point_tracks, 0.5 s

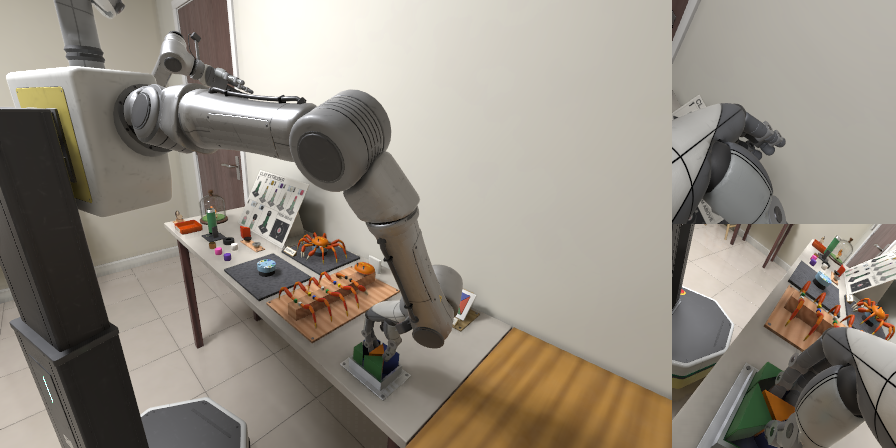R 99 285 712, -4 94 34, -63 -29 72, 20, tips 16 32 134, 26 67 136, 7 69 135, -11 47 60. L -322 -487 1123, 95 30 7, 7 4 -100, 104, tips 9 10 133, 25 -112 135, 6 -113 135, -11 -113 131. Base. Camera 570, 2 -94 -35
0: (383.5, 304.0, 0.670)
1: (385.3, 354.3, 0.697)
2: (372.5, 344.2, 0.726)
3: (0.016, 0.032, 0.134)
4: (0.026, 0.067, 0.136)
5: (0.007, 0.069, 0.135)
6: (-0.011, 0.047, 0.060)
10: (211.5, 75.0, 1.114)
11: (240.5, 79.0, 1.061)
12: (248.2, 92.7, 1.184)
13: (0.009, 0.010, 0.133)
14: (0.025, -0.112, 0.135)
15: (0.006, -0.113, 0.135)
16: (-0.011, -0.113, 0.131)
base: (0.000, 0.000, 0.000)

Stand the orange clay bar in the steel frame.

0: (383.5, 304.0, 0.671)
1: (385.8, 354.7, 0.697)
2: (372.0, 343.7, 0.728)
3: (0.015, 0.030, 0.134)
4: (0.026, 0.068, 0.135)
5: (0.007, 0.070, 0.135)
6: (-0.011, 0.046, 0.060)
10: (211.6, 75.1, 1.114)
11: (240.6, 79.0, 1.061)
12: (248.3, 92.7, 1.185)
